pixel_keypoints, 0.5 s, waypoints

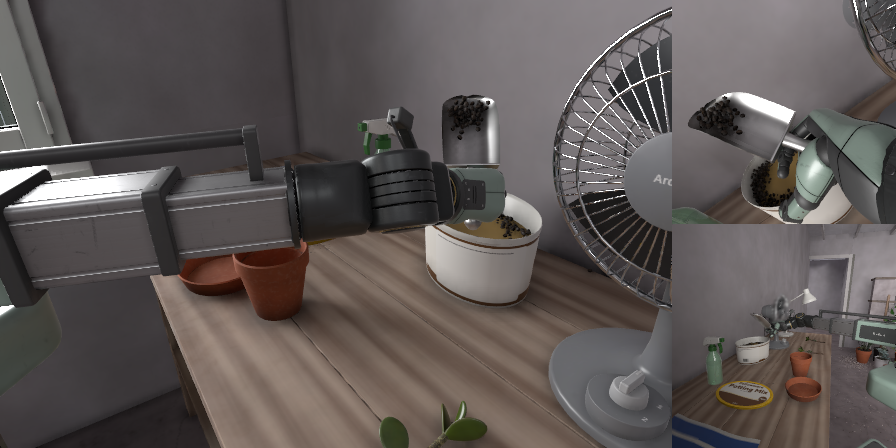R 171 -48 623, 0 -1 100, 100 -1 0, 15, tips -4 7 122, 18 34 107, 6 39 65, -6 26 55. Camera 390, -6 -91 -41

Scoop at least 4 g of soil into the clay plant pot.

R600447437551466440579463452t500500500i499499499m500505500r500499498
